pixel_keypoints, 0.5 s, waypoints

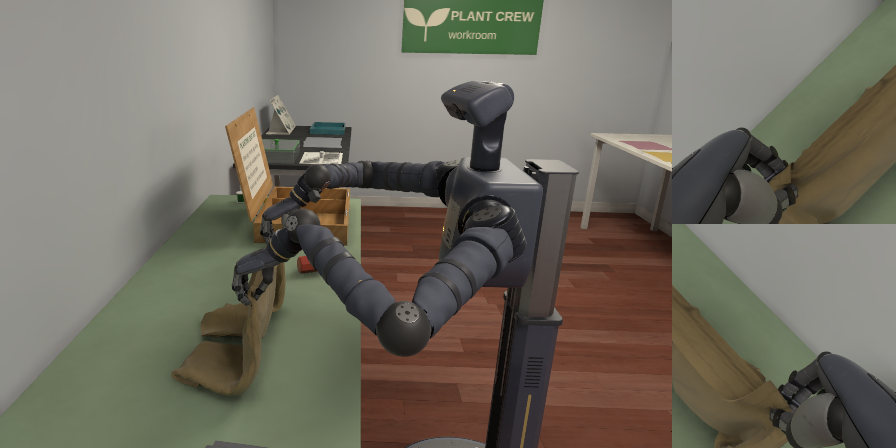R -172 55 1516, -11 94 31, -98 -5 -19, 0, tips 19 45 122, 21 59 126, 4 52 125, -13 49 122, -28 51 110. L -186 162 1210, -10 93 35, 97 18 -19, 0, tips 18 -44 122, 20 -60 126, 4 -55 124, -13 -52 121, -28 -53 109. Base. Camera 1588, 2 -94 -33

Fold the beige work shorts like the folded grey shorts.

R461495511461555511454554511t500519491i498482493m500495497r500500500l500500500 L445568514448641513437637514t499483492i500517494m500505497r500499500l500500500 B500500500
